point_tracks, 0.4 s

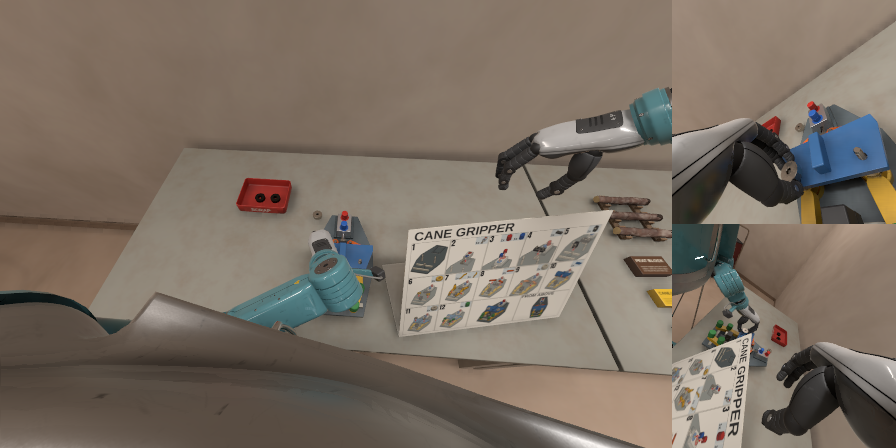R 317 -64 412, 0 53 85, -89 -38 24, 44, tips 15 17 124, 24 76 125, 7 76 125. L -30 81 608, -5 42 90, 34 86 -39, 26, tips 15 -24 125, 24 -65 126, 6 -64 126. Base. Head 16 57. Camera 1425, 0 -54 -84
0: (585.7, 122.0, 0.311)
1: (544.8, 191.8, 0.405)
2: (503.8, 178.7, 0.420)
3: (0.015, 0.017, 0.124)
4: (0.024, 0.076, 0.125)
5: (0.007, 0.076, 0.125)
10: (322.8, 238.0, 0.499)
11: (325.7, 264.5, 0.599)
12: (319.8, 247.6, 0.616)
13: (0.015, -0.024, 0.125)
14: (0.024, -0.065, 0.126)
15: (0.006, -0.064, 0.126)
base: (0.000, 0.000, 0.000)
head: (0.278, 1.001)

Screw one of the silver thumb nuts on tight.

0: (585.8, 122.1, 0.311)
1: (544.8, 191.8, 0.405)
2: (504.0, 178.7, 0.420)
5: (0.007, 0.077, 0.125)
10: (321.9, 238.2, 0.499)
11: (323.8, 261.3, 0.602)
12: (321.1, 250.9, 0.613)
13: (0.018, -0.052, 0.116)
14: (0.023, -0.053, 0.121)
15: (0.006, -0.054, 0.120)
